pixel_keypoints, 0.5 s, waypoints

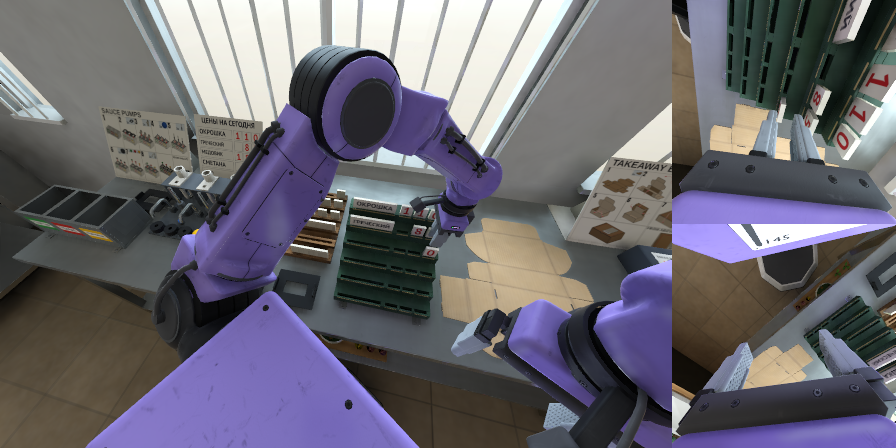R 197 177 258, 0 63 78, -73 -53 43, 94. L 268 38 601, 0 63 78, 16 -77 62, 22. Base. Head 43 51. Camera 693, 0 -63 -78

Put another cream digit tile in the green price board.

R764705499725795499620672500 L586418490566466487578480495
